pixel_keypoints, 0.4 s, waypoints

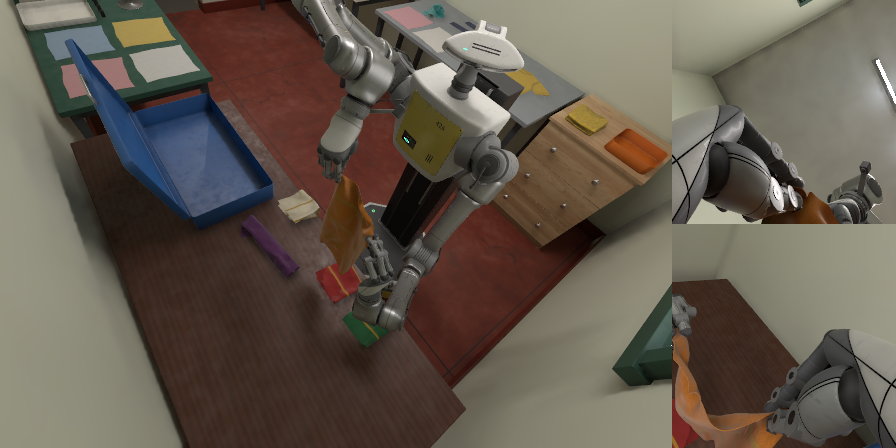R 0 -120 732, -13 52 85, -55 68 -50, 0, tips 17 44 135, 26 55 136, 7 52 135, -11 46 60. L 88 42 734, -27 -96 -13, -36 -2 93, 0, tips 17 -42 136, 26 -55 136, 7 -53 137, -11 -46 60. Base. Camera 1776, 14 -53 -84

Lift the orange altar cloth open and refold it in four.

R506368505501421503497429502t502517494i497490497m499493496r500499500 L547592499t502481494i497510496m499509495r500500500 B500500500
